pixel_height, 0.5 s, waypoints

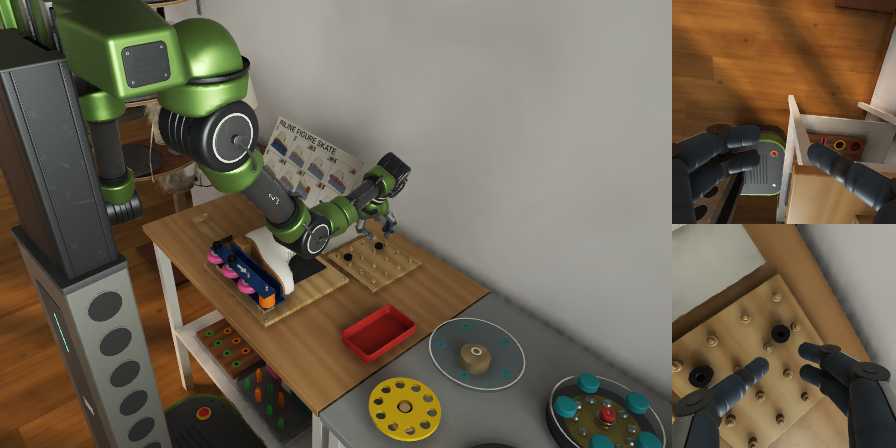R 148 874 1250, 22 94 25, 95 -27 17, 28, tips 0 -23 145, 12 22 147, -12 22 147. L -689 878 1445, 0 100 0, 75 0 66, 38, tips 0 28 129, 12 -27 131, -12 -27 130. Base. Camera 960, 2 56 83, 100 -3 0

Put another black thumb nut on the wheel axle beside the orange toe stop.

R379231069489610536499t500500500i500500500m500499500 L113192081500501500500t500499500i500500500m500500500 B499500500
